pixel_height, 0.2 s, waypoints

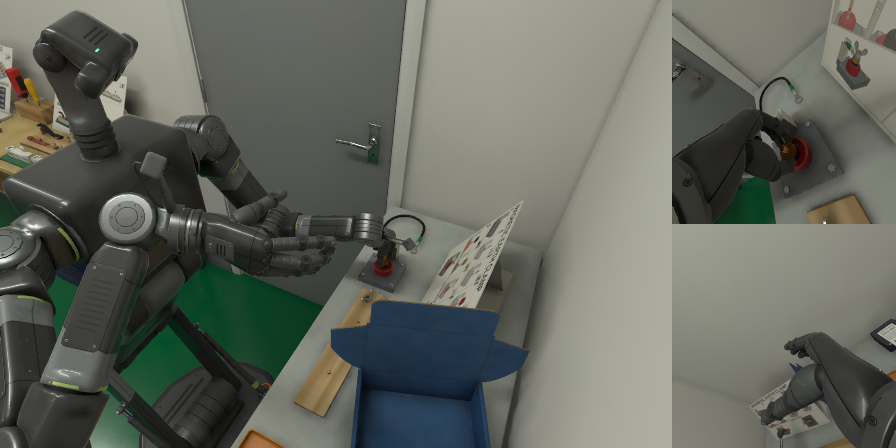R -48 397 467, 77 13 63, 61 14 -78, 96, tips 15 -12 123, 21 106 124, 4 106 125, -13 107 122, -28 104 102. L 137 895 874, 0 100 0, -43 0 -90, 22, tips 15 -29 125, 24 -66 126, 6 -66 125, -10 -41 66, -22 -39 60. Base. Camera 962, 0 66 75, 100 0 0

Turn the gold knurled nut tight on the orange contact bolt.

R301218565500500500500 L382258067500499500498t501499500i499501500m500502500r500500500l501500500 B500500500
